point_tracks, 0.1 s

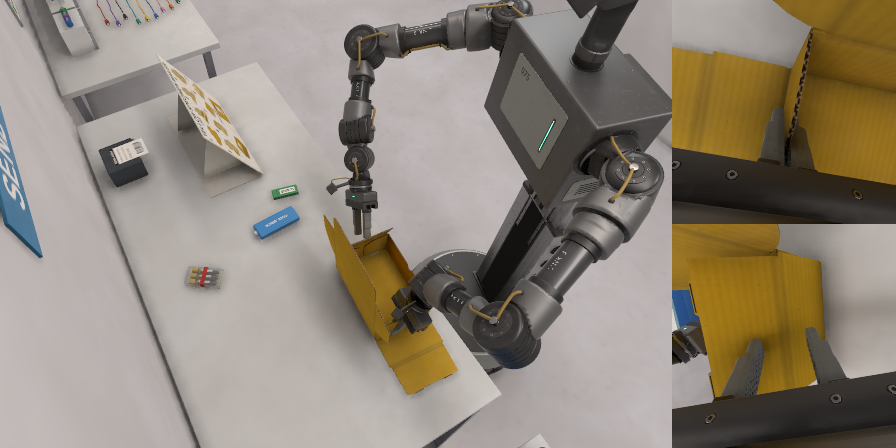R 76 24 1395, 5 98 19, -42 -16 89, 44. L 159 283 1323, -37 65 67, -41 -76 51, 2. Base. Camera 1289, 0 -54 -84
0: (359.8, 189.6, 1.372)
1: (366.8, 233.2, 1.367)
2: (356.2, 229.4, 1.424)
10: (415.1, 303.6, 1.243)
11: (391.8, 323.8, 1.329)
12: (395.7, 331.0, 1.318)
base: (0.000, 0.000, 0.000)

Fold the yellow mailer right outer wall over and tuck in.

0: (358.5, 197.9, 1.360)
1: (367.4, 241.5, 1.361)
2: (355.6, 236.9, 1.417)
10: (414.4, 304.1, 1.250)
11: (391.8, 325.8, 1.333)
12: (395.2, 332.1, 1.322)
